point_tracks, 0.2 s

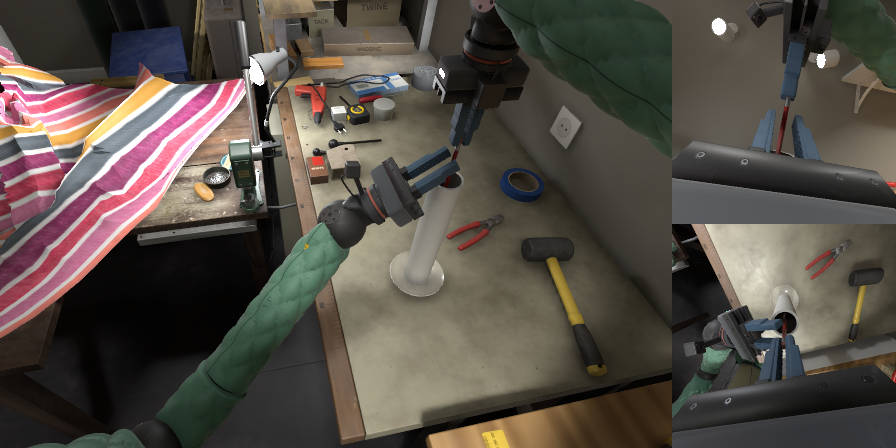R 194 -137 609, -3 65 76, 99 -9 11, 7. L 182 -102 643, 82 -50 -28, 24 74 -63, 25. Camera 761, 3 -65 -76
0: (484.1, 60.2, 0.519)
1: (451.5, 135.5, 0.608)
2: (467.8, 134.4, 0.611)
10: (383.3, 198.3, 0.676)
11: (451.7, 169.5, 0.629)
12: (440.4, 152.1, 0.657)

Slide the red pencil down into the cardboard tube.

0: (484.1, 60.1, 0.519)
1: (452.1, 135.3, 0.608)
2: (467.2, 134.3, 0.611)
10: (375.5, 199.0, 0.673)
11: (445.4, 172.9, 0.622)
12: (430.9, 149.9, 0.659)
